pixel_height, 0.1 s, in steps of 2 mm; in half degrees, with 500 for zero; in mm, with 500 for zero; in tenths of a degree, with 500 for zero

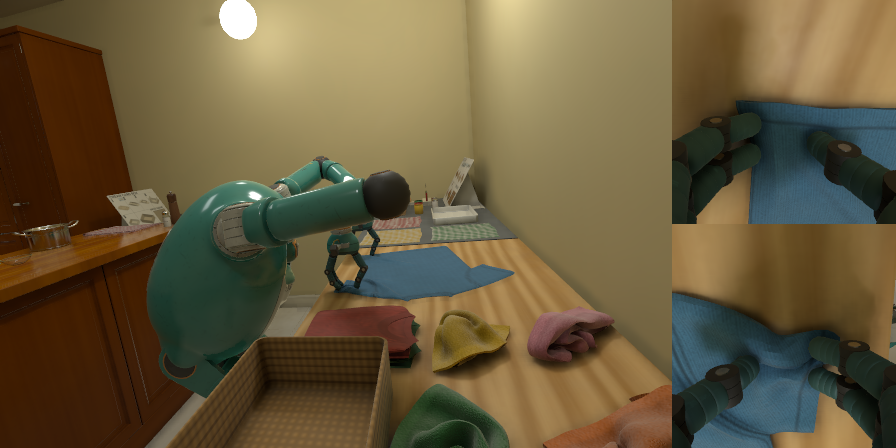R -11 353 966, 0 100 -1, -96 0 28, 32, tips 0 -25 145, 12 24 147, -12 24 147. L 61 357 1265, 6 100 -1, 100 -6 -1, 30, tips 0 24 145, 12 -23 147, -12 -23 147. Base. Camera 1156, -2 18 98, 99 12 0

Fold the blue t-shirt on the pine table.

R347283401500500500499t500500500i500500500m500500500 L364253398500500500501t500500500i500499501m500500500 B500500500
